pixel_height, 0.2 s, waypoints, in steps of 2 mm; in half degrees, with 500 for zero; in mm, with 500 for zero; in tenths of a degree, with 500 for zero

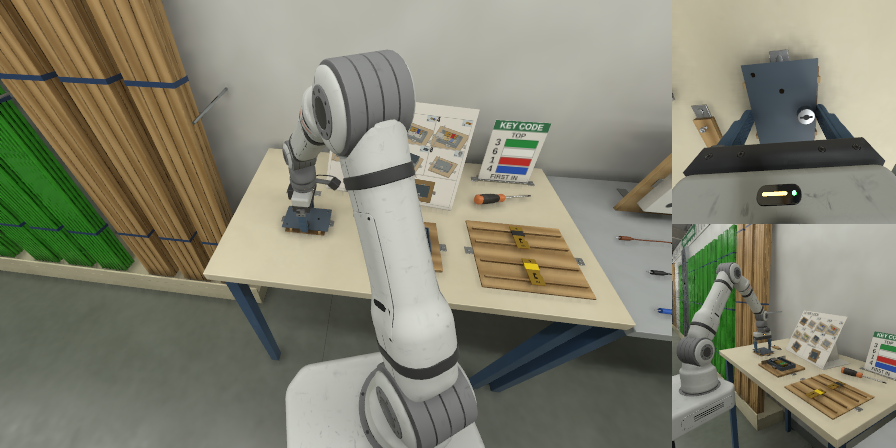R -86 601 567, 0 100 1, -13 1 -99, 90. Base. Camera 1506, 0 75 66, 100 0 0

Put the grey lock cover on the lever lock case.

R306214455500500500490 B500500500
